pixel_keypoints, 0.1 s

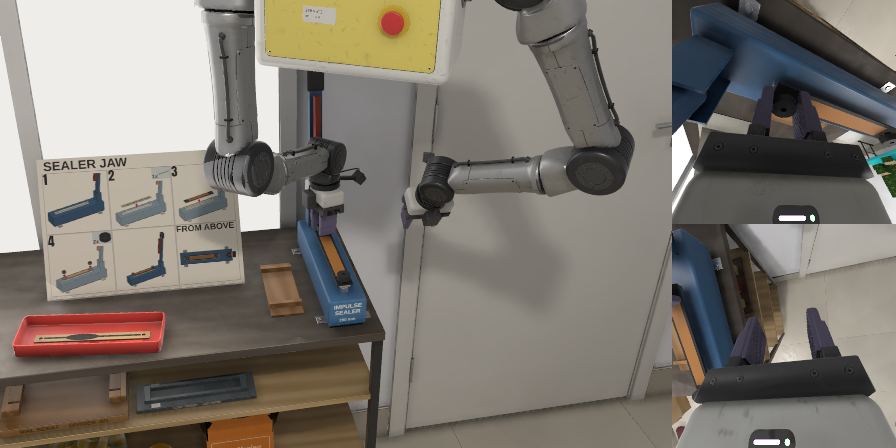R 183 -13 1722, -15 43 89, 98 -8 21, 52. L -28 3 1776, -3 87 49, 46 44 -77, 27. Base. Camera 979, 3 -87 -49

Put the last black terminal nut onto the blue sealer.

R596451500 L489431500487507502487496499 B500500500
